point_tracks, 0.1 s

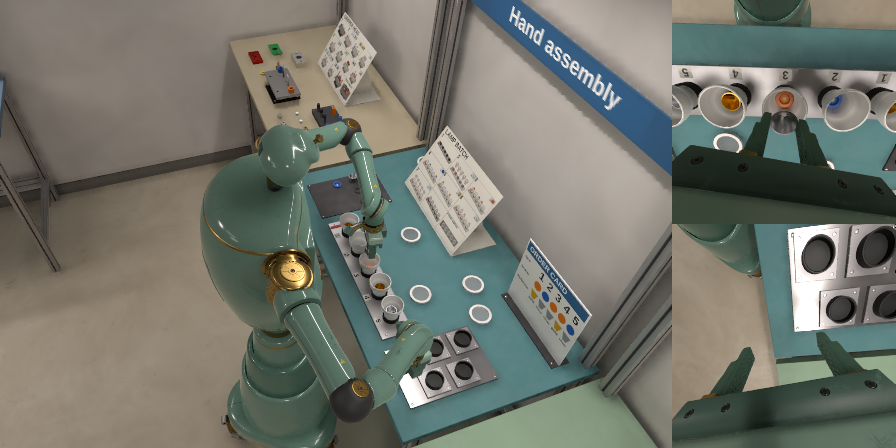R 192 426 1509, -2 68 73, 89 -32 33, 85. L 119 91 1848, -1 68 73, -14 -73 67, 34. Base. Camera 1547, 2 -68 -73
0: (409.2, 354.3, 1.421)
1: (387.7, 383.8, 1.492)
2: (419.6, 368.4, 1.526)
10: (371.9, 225.8, 1.760)
11: (368.4, 243.6, 1.867)
12: (371.3, 255.7, 1.830)
base: (0.000, 0.000, 0.000)

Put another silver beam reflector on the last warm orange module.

0: (409.2, 354.3, 1.422)
1: (387.6, 383.8, 1.492)
2: (419.6, 368.4, 1.526)
10: (371.2, 230.4, 1.778)
11: (367.9, 248.4, 1.882)
12: (370.4, 259.2, 1.849)
